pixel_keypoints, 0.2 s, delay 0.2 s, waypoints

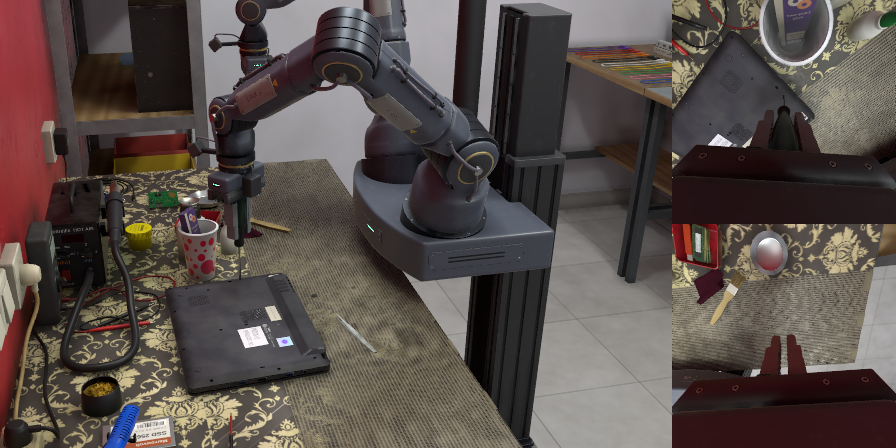R -190 -281 1886, -1 91 40, -24 -39 89, 8. L -181 10 1493, -1 91 41, 53 -34 78, 26. Base. Camera 747, 1 -91 -41

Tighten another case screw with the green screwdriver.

R417245500420325498418319501 L400420500408509489397510512 B499500500
